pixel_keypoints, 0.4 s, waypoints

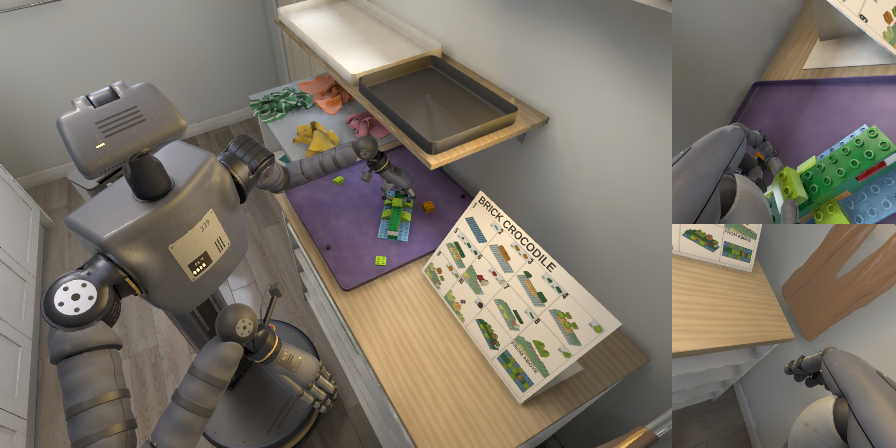R -58 323 801, 7 67 74, 92 25 -32, 96, tips 15 -12 123, 21 106 124, 4 106 125, -13 107 122, -28 104 102. L 202 -73 1269, 8 67 74, -97 -12 21, 16, tips 18 -25 107, 18 -67 108, 6 -45 63, -10 -42 56, -22 -42 51. Base. Camera 976, -7 -67 -74

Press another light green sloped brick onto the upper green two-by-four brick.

R463695500 L562424504557465502564466505t501478490i503522486m500501501r500500500l501500500
